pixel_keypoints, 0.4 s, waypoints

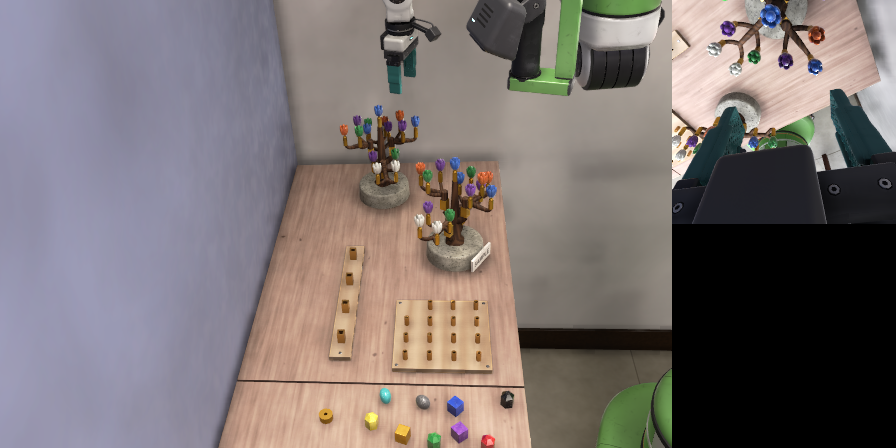R 160 -345 1758, 10 79 60, 44 -58 69, 80. Base. Camera 1149, -10 -79 -60

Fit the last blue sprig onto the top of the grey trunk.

done
